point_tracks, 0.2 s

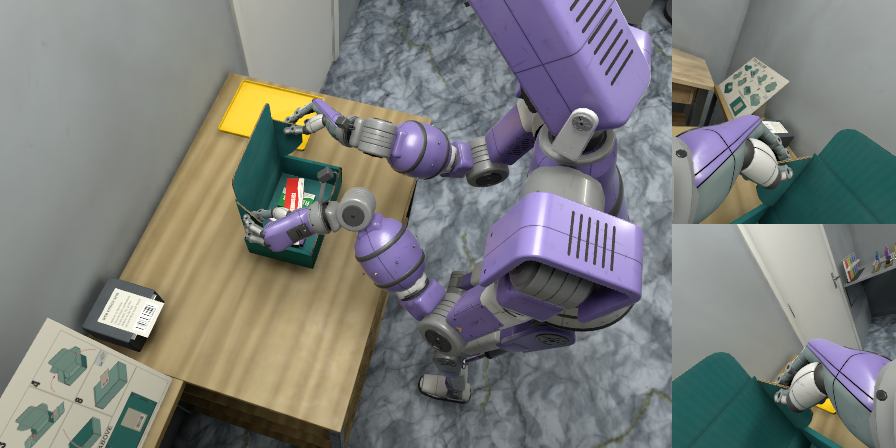R -104 -212 1191, -88 29 38, -9 -88 47, 0, tips 16 41 124, 24 54 127, 7 53 124, -10 43 56. L -167 -13 1085, -70 -25 67, 61 -70 38, 0, tips 15 -42 123, 22 -54 125, 6 -54 125, -10 -43 56. Base. Camera 1994, -2 -47 -88
0: (335.7, 106.6, 1.145)
1: (288.3, 130.6, 1.186)
2: (287.8, 123.4, 1.195)
3: (0.016, 0.041, 0.124)
4: (0.024, 0.054, 0.127)
5: (0.007, 0.053, 0.124)
6: (-0.010, 0.043, 0.056)
10: (290.4, 232.1, 1.005)
11: (255.2, 213.3, 1.089)
12: (248.6, 220.2, 1.081)
13: (0.015, -0.042, 0.123)
14: (0.022, -0.054, 0.125)
15: (0.006, -0.054, 0.125)
16: (-0.010, -0.043, 0.056)
base: (0.000, 0.000, 0.000)

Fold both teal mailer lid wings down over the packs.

0: (339.3, 120.8, 1.139)
1: (290.8, 139.9, 1.185)
2: (291.4, 132.5, 1.194)
3: (0.020, 0.075, 0.106)
4: (0.017, 0.029, 0.114)
5: (0.005, 0.037, 0.115)
6: (-0.010, 0.044, 0.055)
10: (302.4, 224.5, 1.023)
11: (262.6, 209.9, 1.102)
12: (257.0, 217.4, 1.094)
13: (0.019, -0.074, 0.106)
14: (0.020, -0.037, 0.117)
15: (0.005, -0.035, 0.113)
